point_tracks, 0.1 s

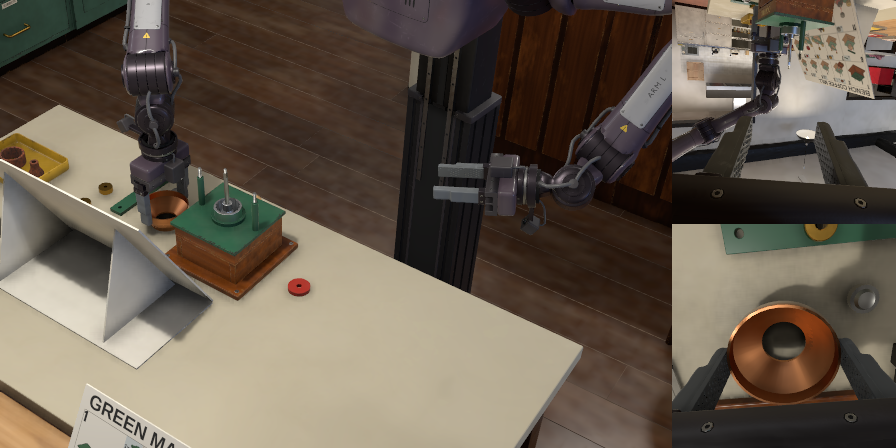R -321 -36 1857, -3 77 63, 57 -51 65, 89. L 176 -70 1628, -97 -6 22, -21 61 -76, 53. Base. Camera 1200, 3 -77 -63
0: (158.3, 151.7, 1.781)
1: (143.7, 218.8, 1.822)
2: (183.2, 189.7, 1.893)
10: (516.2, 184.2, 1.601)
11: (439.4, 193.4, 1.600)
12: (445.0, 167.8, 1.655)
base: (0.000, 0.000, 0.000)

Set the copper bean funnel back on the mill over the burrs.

0: (157.9, 148.2, 1.776)
1: (145.0, 214.3, 1.820)
2: (181.3, 187.8, 1.885)
10: (516.1, 184.1, 1.601)
11: (439.3, 193.4, 1.600)
12: (444.9, 167.8, 1.655)
